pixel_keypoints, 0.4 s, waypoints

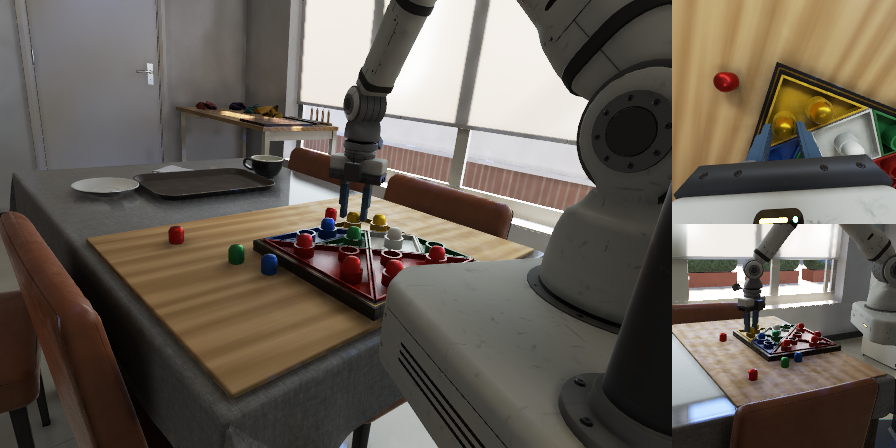R 37 -23 906, -9 95 31, 93 19 -32, 34. Camera 321, 9 -94 -32

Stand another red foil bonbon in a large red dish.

R520377505502457507527465503
